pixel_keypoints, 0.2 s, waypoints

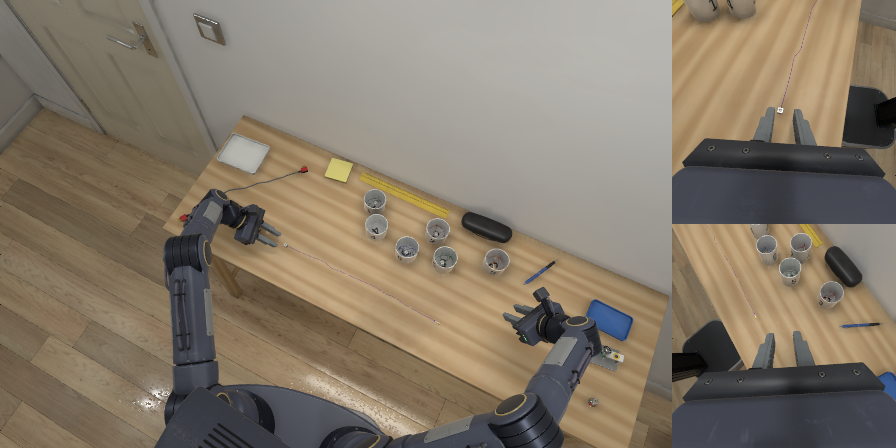R 441 221 1288, -31 -6 95, 81 -53 23, 26. L -187 45 1583, 70 45 55, -25 88 -40, 26. Camera 1502, -4 -42 -91

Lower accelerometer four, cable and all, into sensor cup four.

R713672480670661479683642480 L409497508438534508442513508
